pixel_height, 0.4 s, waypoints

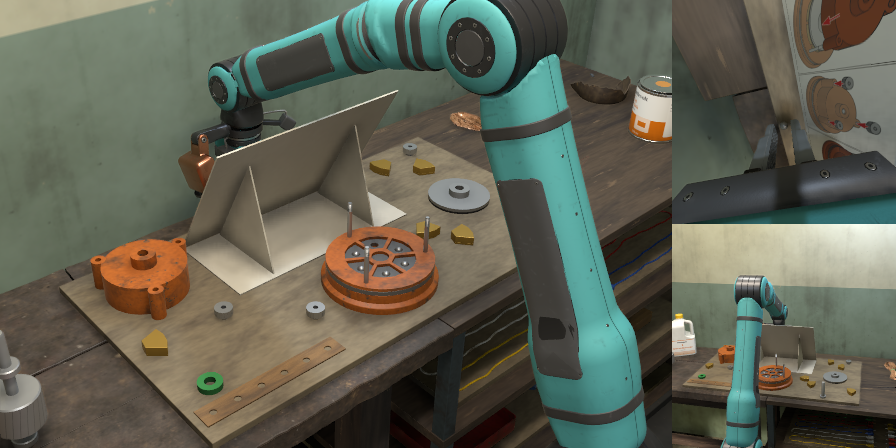R -157 803 1331, 0 100 0, 65 0 -76, 20. Camera 841, 0 54 84, 100 0 0

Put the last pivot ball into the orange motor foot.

R246203027
